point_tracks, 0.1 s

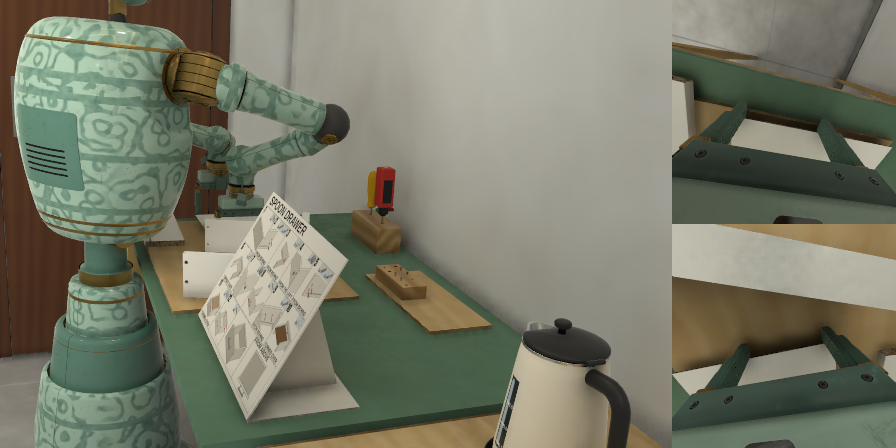R -251 46 1961, -7 96 26, -93 3 -36, 100. L -350 -38 2210, -8 95 31, 93 -4 36, 100. Base. Camera 644, 7 -96 -28
0: (240.2, 195.8, 1.930)
1: (260.8, 239.7, 1.983)
2: (215.9, 241.6, 1.939)
10: (217.3, 170.6, 2.173)
11: (235.9, 209.5, 2.232)
12: (195.7, 210.8, 2.188)
base: (0.000, 0.000, 0.000)

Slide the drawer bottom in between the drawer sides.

0: (240.5, 182.9, 1.927)
1: (261.0, 226.8, 1.982)
2: (216.0, 228.5, 1.939)
10: (218.1, 160.4, 2.158)
11: (237.2, 200.1, 2.214)
12: (196.7, 201.4, 2.170)
